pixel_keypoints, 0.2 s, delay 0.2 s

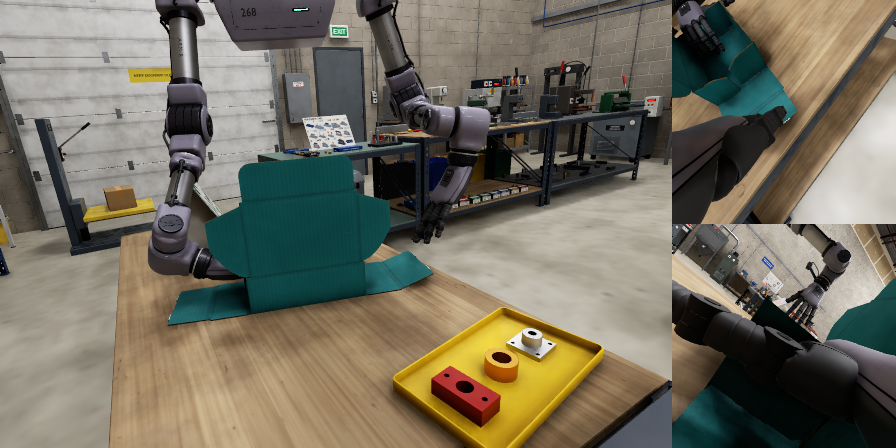R -151 157 814, 53 81 25, 84 -54 -3, 60, tips 123 11 37, 24 87 125, 5 86 124, -14 85 122, -36 86 110. L 290 -5 875, 49 80 34, 85 -53 3, 32, tips 56 -104 75, 30 -143 97, 5 -159 95, -20 -144 97, -44 -122 85. Base. Camera 378, -7 -95 -30

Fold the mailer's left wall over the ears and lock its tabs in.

R400543510420618509444596510t501501501i499492501m500495501r500501500l500500500 L611461525637515524622530524t501500500i500501500m500505507r500500500l500500500 B500500500
